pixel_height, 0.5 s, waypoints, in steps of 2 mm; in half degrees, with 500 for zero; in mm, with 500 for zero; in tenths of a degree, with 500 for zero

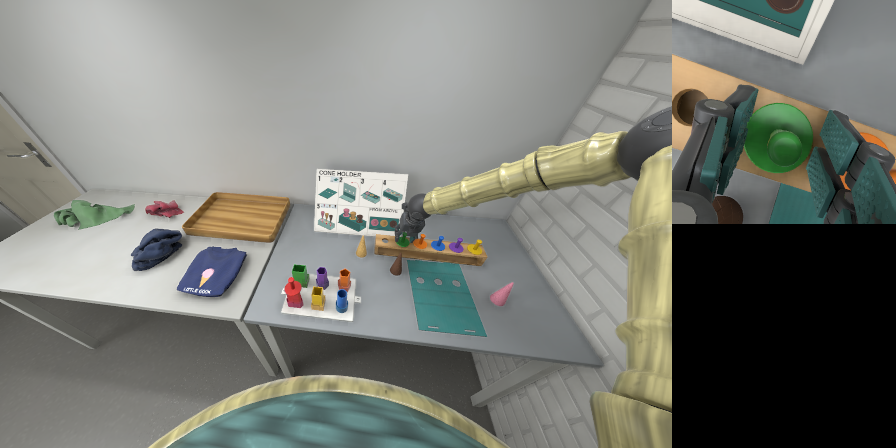R 291 669 682, 3 94 35, 100 0 -8, 49. Base. Camera 1569, 0 66 75, 100 0 0

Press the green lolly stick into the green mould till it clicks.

R403235450500501500451 B500500500
